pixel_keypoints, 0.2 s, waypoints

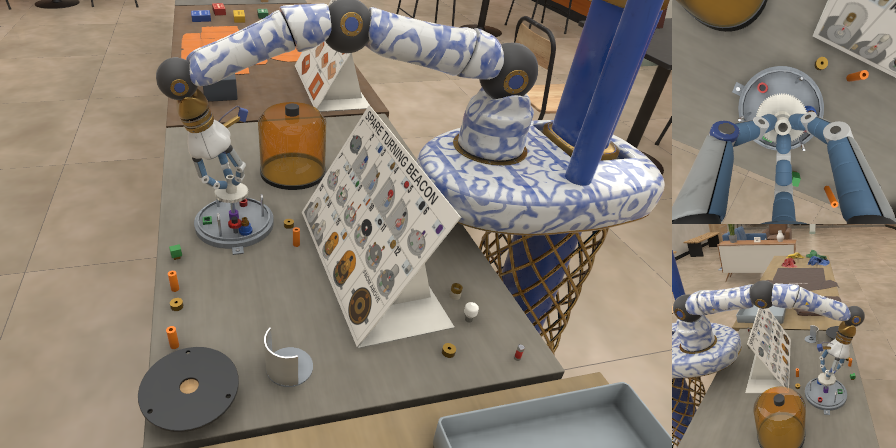R -233 -97 1107, 22 66 72, 18 69 -70, 15, tips 0 -17 146, 14 6 146, -12 7 146. Base. Camera 722, 4 -80 -60

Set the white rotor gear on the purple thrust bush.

R370371503392432499392440508t500511495i497495498m504494497 B500501500
